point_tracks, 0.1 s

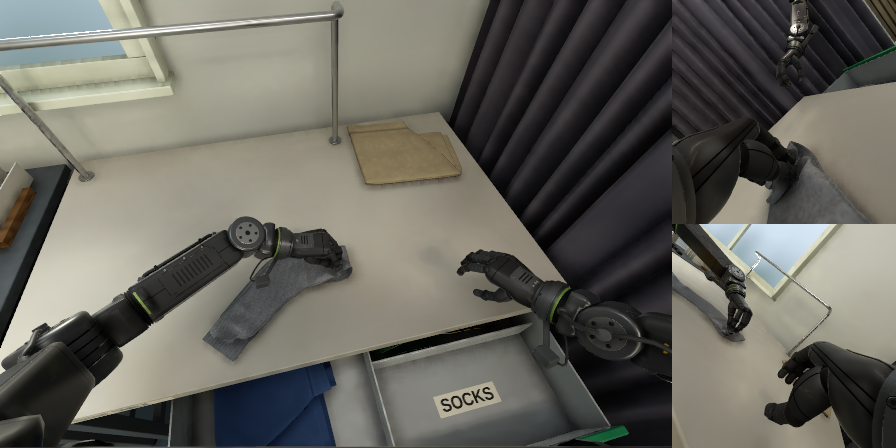R 250 106 568, -29 24 93, -55 -84 4, 34, tips 13 16 104, 17 63 106, 3 63 105, -10 63 102, -23 64 92. L -4 87 670, 47 49 73, -87 37 32, 0, tips 12 -33 106, 17 -44 106, 2 -42 107, -11 -38 102, -24 -40 92. Base. Head 0 53. Camera 1392, 0 -60 -80
0: (527.0, 275.1, 0.457)
1: (478.7, 292.8, 0.567)
2: (462.0, 267.9, 0.569)
3: (0.013, 0.016, 0.104)
4: (0.017, 0.063, 0.106)
5: (0.003, 0.063, 0.105)
6: (-0.010, 0.063, 0.102)
7: (-0.023, 0.064, 0.092)
10: (303.0, 237.9, 0.582)
11: (329.1, 264.4, 0.674)
12: (337.1, 261.4, 0.667)
13: (0.012, -0.033, 0.106)
14: (0.017, -0.044, 0.106)
15: (0.002, -0.042, 0.107)
16: (-0.011, -0.038, 0.102)
17: (-0.024, -0.040, 0.092)
base: (0.000, 0.000, 0.000)
head: (-0.001, 0.921)

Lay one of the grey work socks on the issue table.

0: (526.9, 275.0, 0.457)
1: (478.5, 292.7, 0.567)
2: (461.9, 267.9, 0.569)
3: (0.013, 0.016, 0.105)
5: (0.003, 0.063, 0.106)
10: (305.0, 237.5, 0.581)
11: (328.7, 264.5, 0.674)
12: (336.9, 261.8, 0.668)
13: (0.014, -0.054, 0.098)
14: (0.016, -0.034, 0.102)
15: (0.004, -0.035, 0.103)
16: (-0.011, -0.039, 0.102)
17: (-0.023, -0.041, 0.091)
